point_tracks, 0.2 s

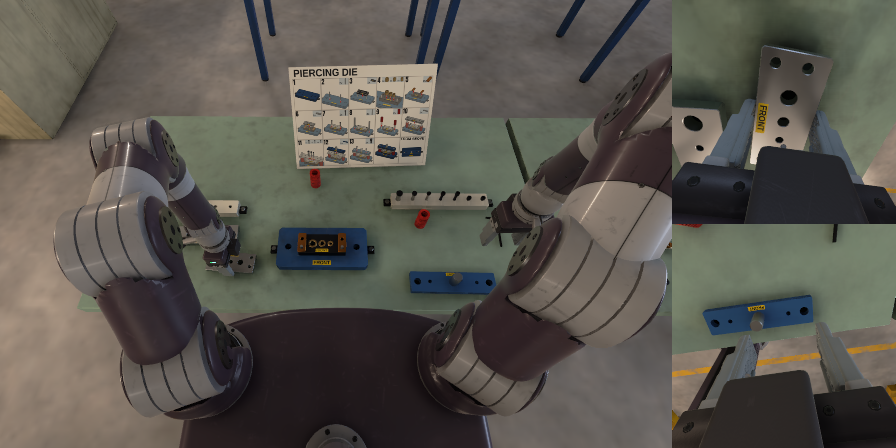R 371 32 747, 0 47 88, 100 -2 1, 63. L -288 102 908, 0 49 87, -8 87 -49, 56. Base. Head -1 61. Camera 1726, 0 -48 -88
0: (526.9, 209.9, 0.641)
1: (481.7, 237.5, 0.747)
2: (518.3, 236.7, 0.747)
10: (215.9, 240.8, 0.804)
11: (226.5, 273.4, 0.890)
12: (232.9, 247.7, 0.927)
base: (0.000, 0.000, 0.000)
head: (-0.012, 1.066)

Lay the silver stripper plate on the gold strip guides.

0: (527.1, 210.0, 0.641)
1: (481.8, 237.6, 0.746)
2: (518.4, 236.8, 0.747)
10: (215.6, 224.3, 0.791)
11: (228.0, 257.2, 0.880)
12: (231.3, 235.2, 0.912)
head: (-0.013, 1.066)
